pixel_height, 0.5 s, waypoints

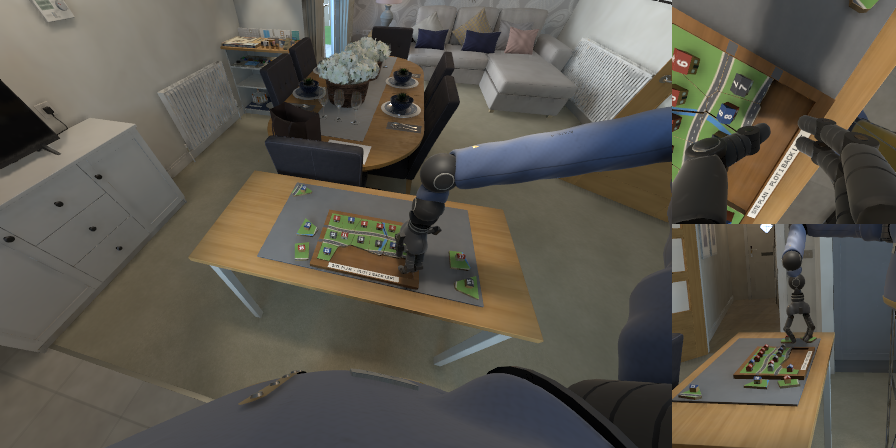R 231 684 402, -2 100 -1, 19 -1 -98, 34, tips 0 -29 177, 15 27 178, -15 27 178. Base. Camera 773, 0 77 64, 100 0 0

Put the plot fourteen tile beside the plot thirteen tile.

R465273087501429498501t500500500m500500500 B500500500
